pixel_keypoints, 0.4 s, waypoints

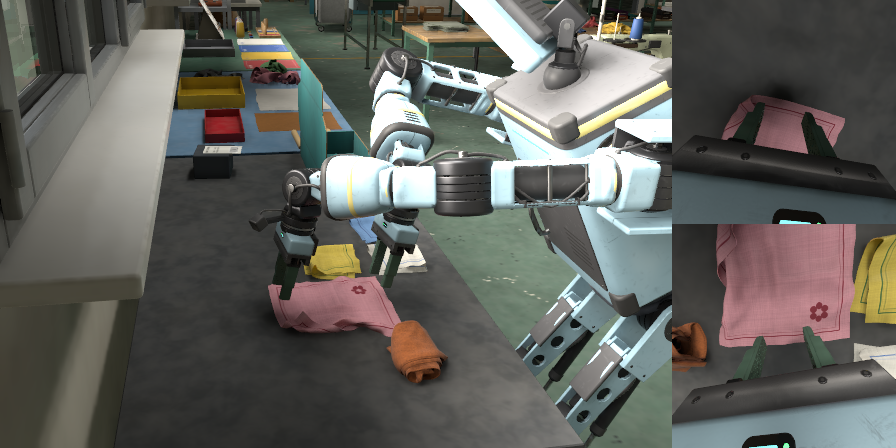R 91 103 1390, -26 92 30, -33 -38 87, 52. L -106 121 1343, -25 91 32, -29 -38 88, 53. Base. Camera 710, 2 -92 -40

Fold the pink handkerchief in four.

R567508490555601492546576495 L460515509439582510443608509 B500500500
